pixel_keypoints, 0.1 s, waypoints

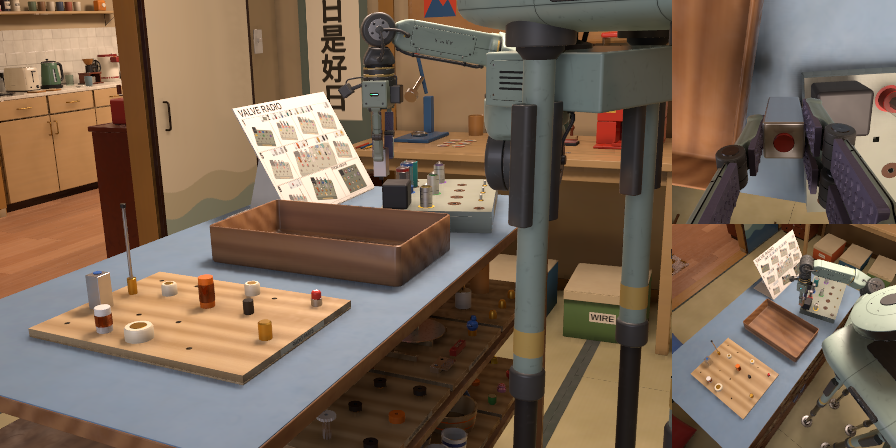R 93 -152 1589, 4 97 25, 30 -25 92, 27. Base. Camera 439, -4 -97 -25

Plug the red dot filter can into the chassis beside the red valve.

R560300523561387531562384515 B500501500
